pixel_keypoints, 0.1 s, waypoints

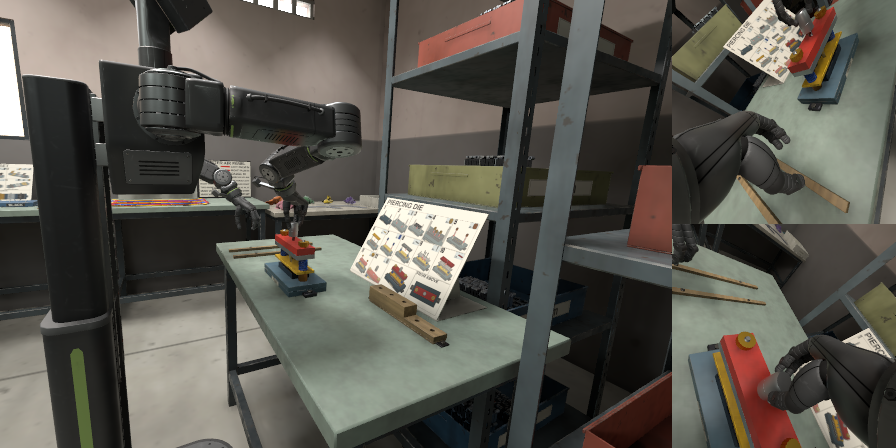R -136 1 1019, -2 99 16, 51 -12 85, 23, tips 12 21 105, 20 56 105, 5 57 106, -8 36 47, -18 35 43. L -345 9 1242, -3 98 18, -99 -5 10, 43, tips 13 -11 105, 20 -67 105, 5 -68 105, -8 -34 56, -18 -33 50. Base. Camera 372, 4 -98 -18

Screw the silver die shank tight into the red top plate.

R457443499454501507460499495t501512497i499495499m501495498r500499501l501499501 L410456499401501500419503499t500501500i500500500m500500500r500500500l501500498 B500500500
